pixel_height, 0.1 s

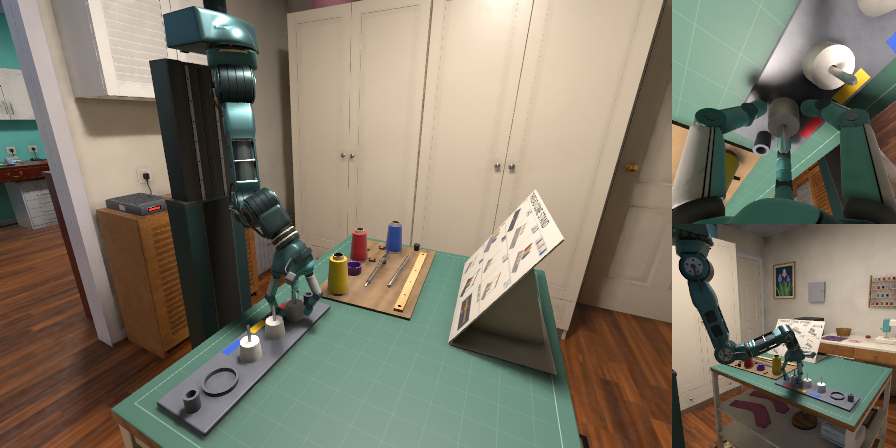R -93 414 626, 0 100 0, -91 0 41, 47, tips 0 -32 152, 27 16 152, -27 16 152. Base. Camera 452, 0 32 95, 100 0 0

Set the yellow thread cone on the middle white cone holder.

R294302046500500500501t500500500i500500500m500500500 B500500500
